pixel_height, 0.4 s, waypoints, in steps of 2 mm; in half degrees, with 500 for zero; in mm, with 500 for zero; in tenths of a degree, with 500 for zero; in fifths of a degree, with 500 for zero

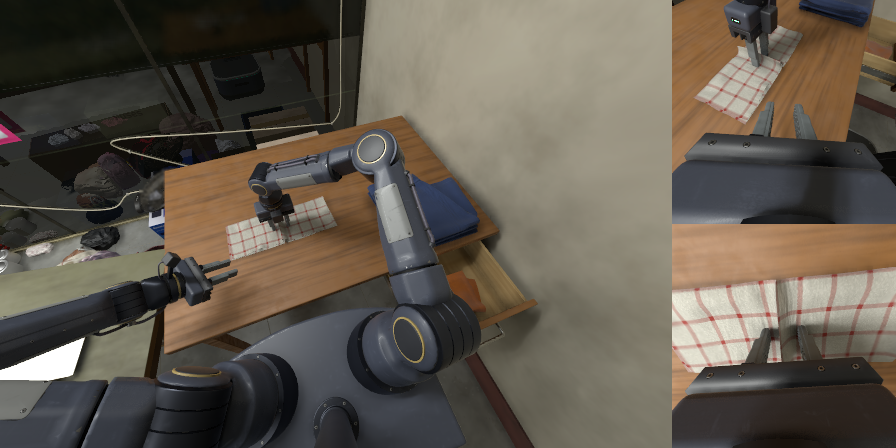R -188 711 451, 0 100 0, 93 0 36, 39. L -291 633 261, 61 56 56, 68 0 -74, 28. Base. Head -17 57. Camera 1505, 0 84 54, 100 0 0

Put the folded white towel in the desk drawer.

R280224396500500500488 L228267436 B500500500
